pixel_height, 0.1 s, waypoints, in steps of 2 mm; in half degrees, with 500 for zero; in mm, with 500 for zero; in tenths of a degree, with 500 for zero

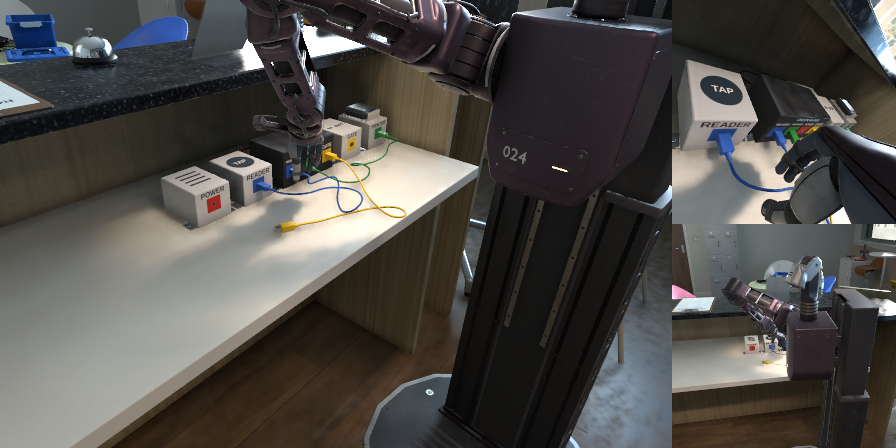R -60 414 905, -5 100 3, 2 -3 100, 27, tips 13 20 104, 17 59 105, 4 59 105, -11 59 102, -23 61 92. Base. Camera 1257, 2 51 86, 100 -4 0

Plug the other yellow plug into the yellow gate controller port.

R281180422497484499501t500500500i500501499m500501500r500500500l499499500 B500499500
